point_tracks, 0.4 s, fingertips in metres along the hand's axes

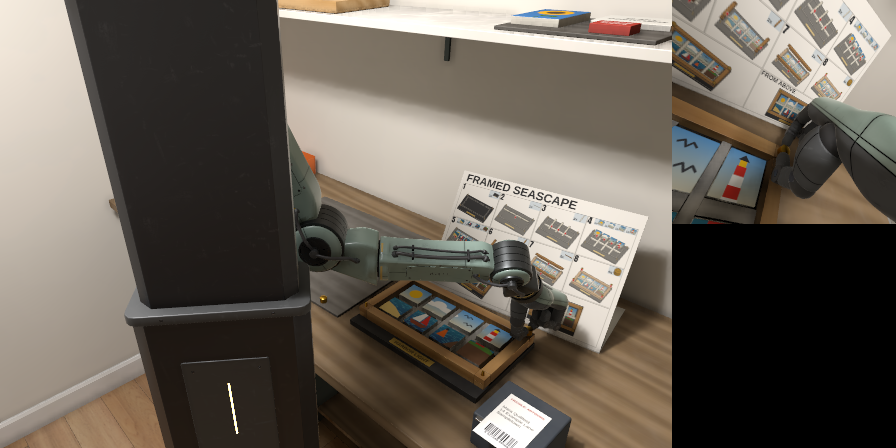R 409 231 1110, 4 88 47, 84 -29 47, 4, tips 22 38 128, 25 70 131, 8 53 76, -13 51 67. Base. Camera 782, -3 -88 -47
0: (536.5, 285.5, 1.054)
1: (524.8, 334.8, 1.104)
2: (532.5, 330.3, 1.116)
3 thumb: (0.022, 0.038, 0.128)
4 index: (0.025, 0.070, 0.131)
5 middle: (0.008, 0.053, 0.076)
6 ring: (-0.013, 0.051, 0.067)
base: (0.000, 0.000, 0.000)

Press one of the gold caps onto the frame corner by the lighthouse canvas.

0: (535.9, 289.6, 1.058)
1: (524.9, 338.1, 1.110)
2: (531.2, 334.5, 1.119)
3 thumb: (0.025, 0.049, 0.123)
4 index: (0.027, 0.059, 0.125)
5 middle: (0.008, 0.053, 0.077)
6 ring: (-0.013, 0.051, 0.068)
